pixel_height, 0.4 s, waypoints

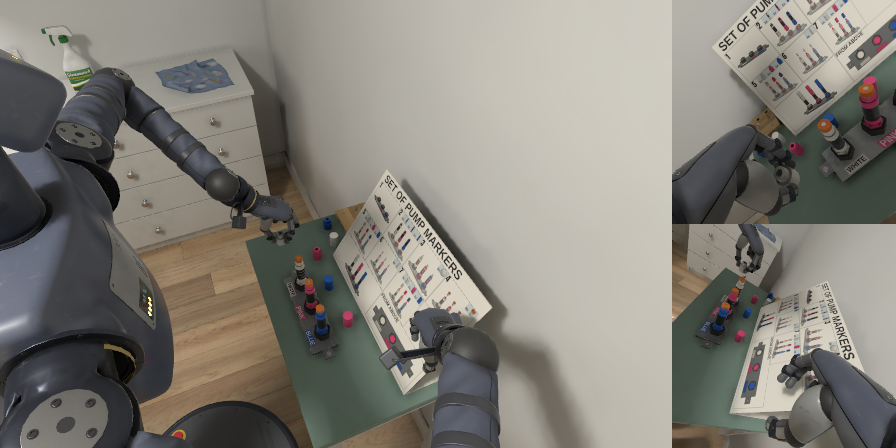R 141 727 356, 0 100 0, -8 0 100, 45, tips 15 16 124, 23 77 125, 6 77 125, -10 40 66, -22 40 60. L -160 811 710, 0 100 0, -96 0 -27, 18, tips 14 -28 124, 25 -59 126, 6 -62 125, -10 -40 59, -21 -40 53. Camera 929, -2 73 68, 100 3 0

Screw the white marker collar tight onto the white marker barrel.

R423349202t500500500i500500500m500500500r500500500l500500499 L292241160500453500485t502485496i498508497m500507497r499499498l500499499
